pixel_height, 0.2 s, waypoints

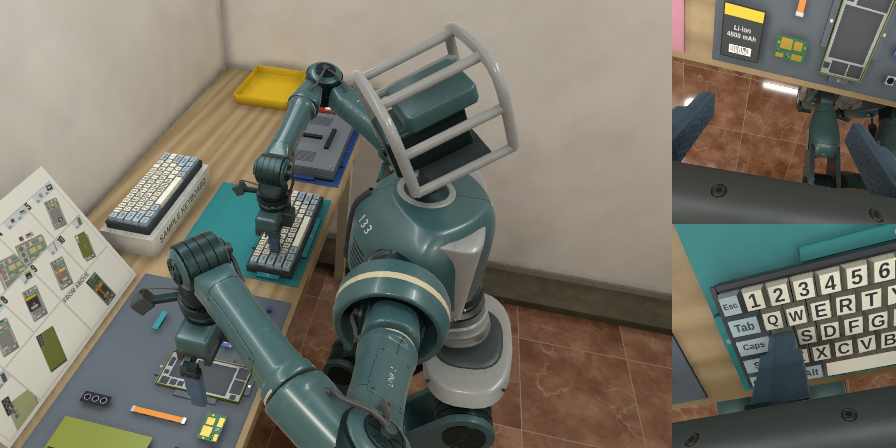R -103 840 931, 0 100 0, 22 0 97, 0. L -149 683 495, 0 100 0, 22 0 98, 110. Base. Camera 887, 3 64 77, 100 -4 0

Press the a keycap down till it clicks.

R274246045 B500500500
